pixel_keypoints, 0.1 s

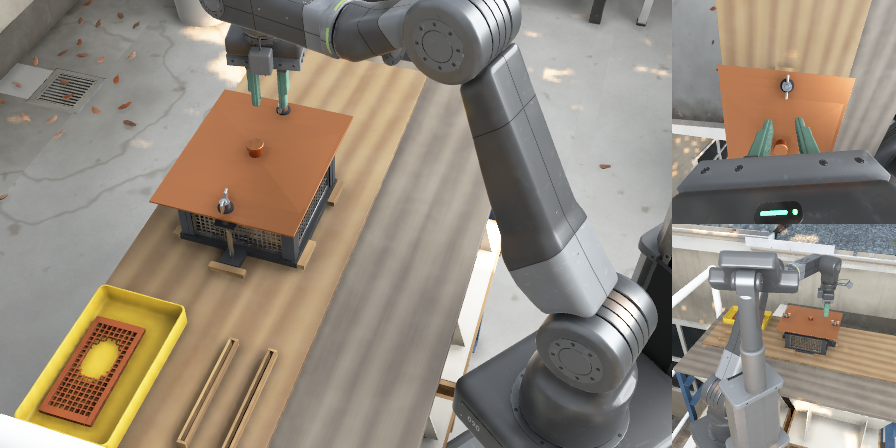R -103 -197 1343, 1 68 73, 99 10 -10, 32. Camera 1894, -1 -68 -73

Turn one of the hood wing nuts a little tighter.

R423222490412321487445317494
